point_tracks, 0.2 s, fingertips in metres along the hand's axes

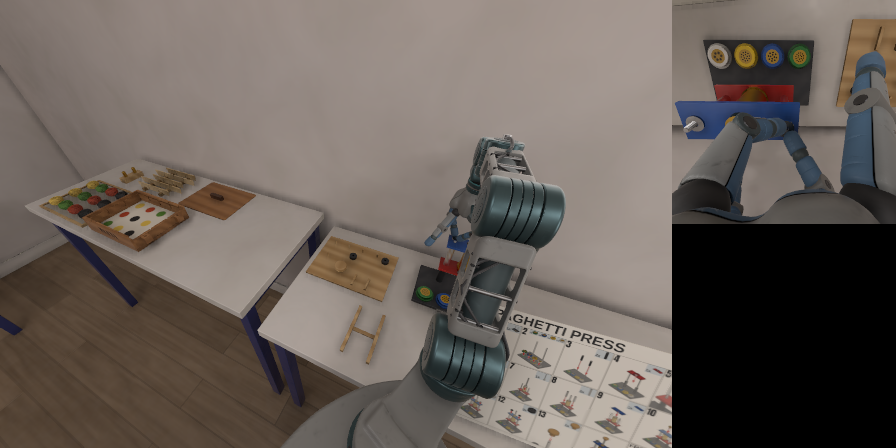R 372 32 770, 0 77 64, -35 -60 72, 3, tips 0 -9 157, 108 0 151, 0 13 157, -98 0 156. Base. Camera 760, 0 -77 -64
0: (471.2, 201.0, 0.693)
1: (460.2, 236.0, 0.762)
2: (454.9, 231.2, 0.778)
3 thumb: (0.000, -0.009, 0.157)
4 index: (0.108, 0.000, 0.151)
5 middle: (0.000, 0.013, 0.157)
6 ring: (-0.098, 0.000, 0.156)
base: (0.000, 0.000, 0.000)

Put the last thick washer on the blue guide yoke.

0: (471.3, 201.0, 0.693)
1: (465.0, 240.4, 0.747)
2: (450.5, 227.1, 0.793)
3 thumb: (0.000, -0.042, 0.165)
4 index: (0.102, 0.000, 0.154)
5 middle: (0.000, 0.036, 0.164)
6 ring: (-0.096, 0.000, 0.157)
